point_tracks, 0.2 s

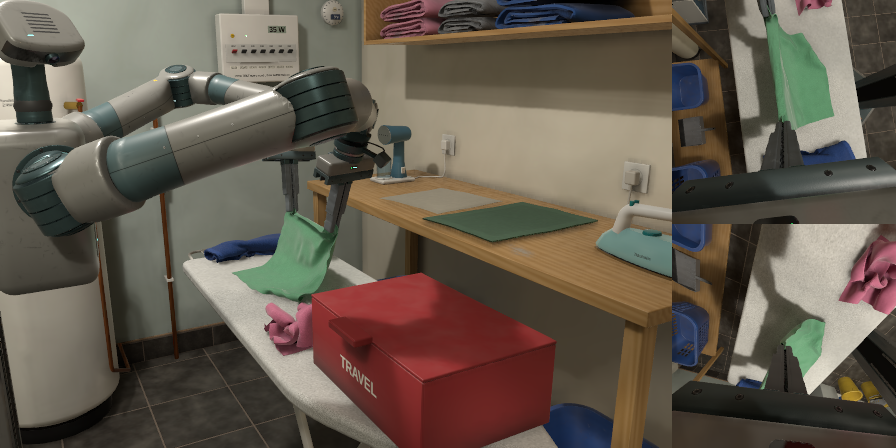R -9 3 1319, -20 86 47, -75 17 -64, 2. L -111 -43 1512, 6 100 -2, -89 4 -46, 2. Base. Camera 1369, -2 -97 -25
0: (342.2, 175.2, 1.263)
1: (334.6, 223.4, 1.326)
2: (327.1, 225.1, 1.312)
10: (288.1, 158.6, 1.515)
11: (286.8, 206.1, 1.507)
12: (295.0, 205.8, 1.517)
base: (0.000, 0.000, 0.000)

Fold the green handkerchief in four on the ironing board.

0: (353.0, 183.2, 1.282)
1: (344.7, 231.2, 1.341)
2: (338.1, 232.7, 1.328)
10: (298.3, 165.8, 1.530)
11: (296.3, 212.9, 1.525)
12: (303.8, 212.7, 1.534)
